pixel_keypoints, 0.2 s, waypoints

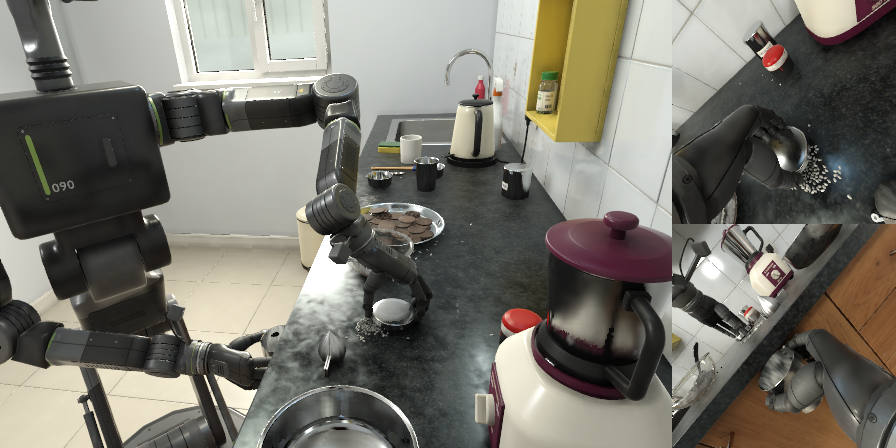R -103 234 832, 84 -20 50, 54 32 -78, 68, tips 15 5 124, 20 88 125, 4 89 125, -13 89 121, -28 89 109. L 105 159 775, 4 90 43, -99 0 10, 72, tips 14 -2 124, 22 -89 125, 4 -89 125, -13 -82 121, -28 -84 109. Camera 1410, -6 -90 -42

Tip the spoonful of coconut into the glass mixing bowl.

R386712500438664493455694507t501522499i500488500m501494499r500496500l500500500 L567533522545619518587620520t502469498i499518499m500509499r500503499
